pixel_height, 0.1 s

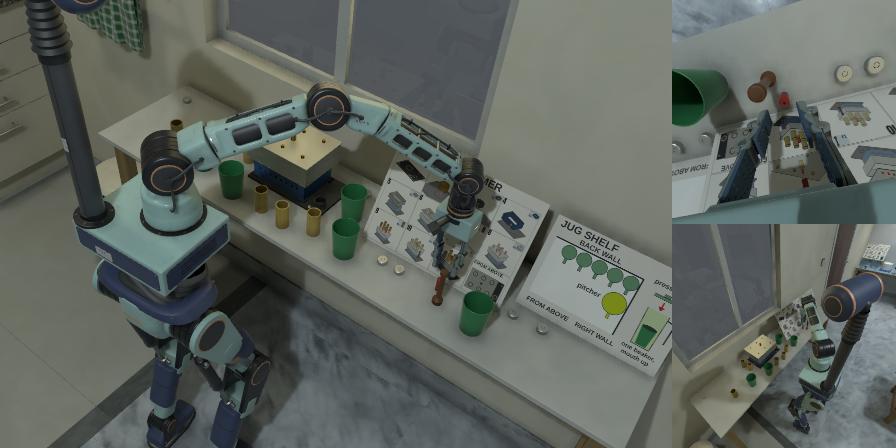R 354 1213 1154, 0 100 0, -80 0 60, 40. Base. Camera 1308, 4 69 72, 100 -6 0

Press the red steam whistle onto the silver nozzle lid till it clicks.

R442270067
